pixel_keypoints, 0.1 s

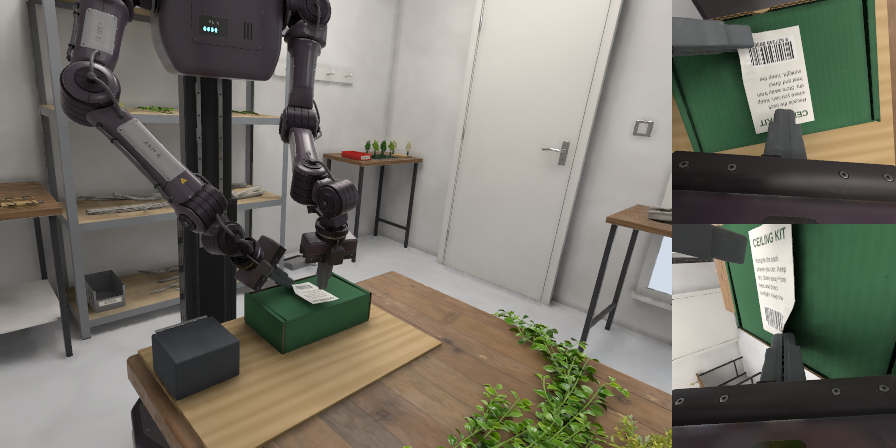R -113 135 982, 54 51 67, -52 83 -21, 0. L -30 129 929, -15 86 48, 91 -7 42, 0. Base. Camera 517, 7 -96 -29

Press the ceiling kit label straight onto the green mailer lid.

R417549500 L494517500491585502480587499 B500500500
